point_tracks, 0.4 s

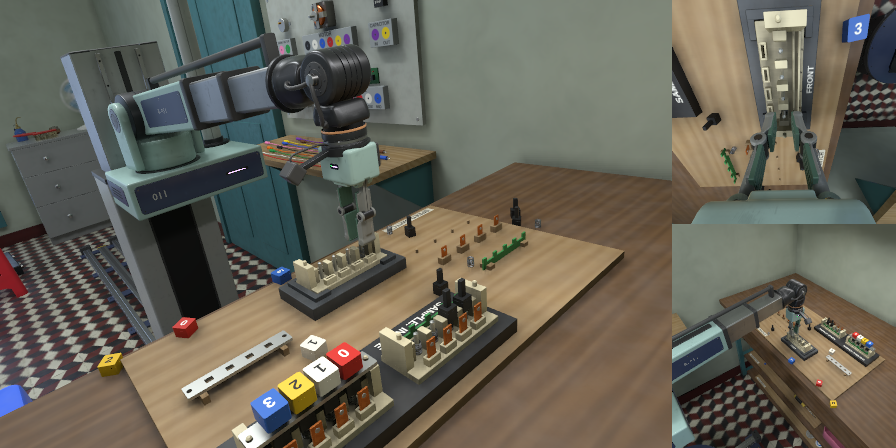R 35 11 663, 16 91 38, -61 -21 76, 19. Base. Camera 352, -15 -91 -38
0: (346.6, 153.3, 0.617)
1: (366.8, 233.4, 0.648)
2: (349.8, 227.5, 0.678)
base: (0.000, 0.000, 0.000)

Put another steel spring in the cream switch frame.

0: (361.4, 127.8, 0.670)
1: (379.6, 203.9, 0.697)
2: (363.2, 197.9, 0.735)
